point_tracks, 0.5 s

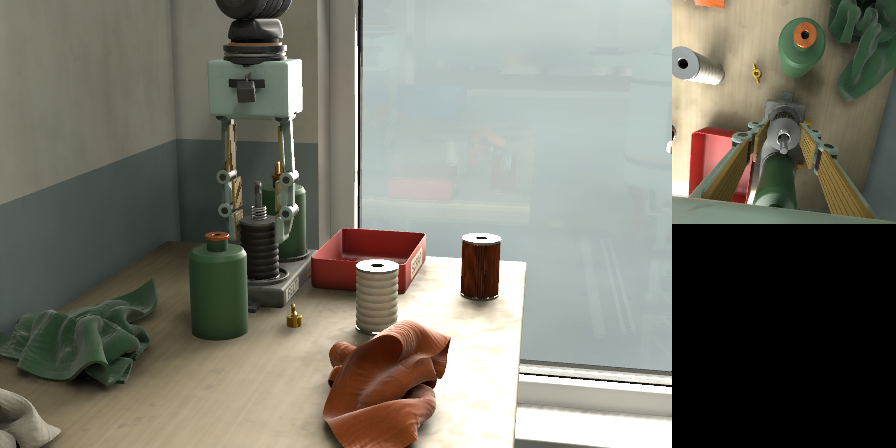R -115 0 1344, 0 97 23, -97 -5 23, 57. Base. Camera 436, 0 -97 -24
0: (256.1, 142.6, 1.316)
1: (282.8, 224.2, 1.335)
2: (233.2, 221.5, 1.353)
base: (0.000, 0.000, 0.000)

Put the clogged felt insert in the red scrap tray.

0: (254.7, 79.8, 1.294)
1: (280.2, 163.6, 1.314)
2: (233.0, 161.8, 1.330)
